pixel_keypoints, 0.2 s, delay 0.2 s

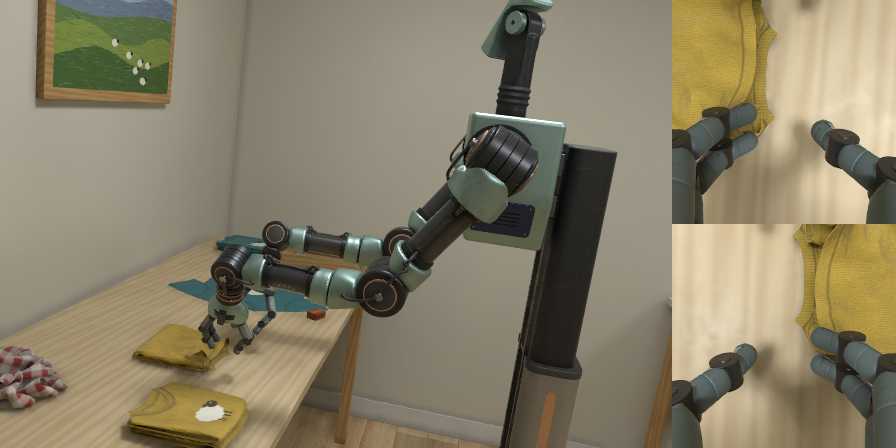R -222 250 1562, -31 93 -18, -95 -29 11, 39, tips 0 -29 146, 12 27 147, -12 28 147. L -251 272 1426, -16 79 59, 94 31 -15, 39, tips 0 29 146, 12 -28 147, -12 -27 147. Base. Camera 646, 12 -97 -19

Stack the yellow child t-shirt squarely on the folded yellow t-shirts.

R426573498429648496403640498t500499500i500502500m500502500 L394612501410677498383667500t500502500i500499500m500498500 B500500500
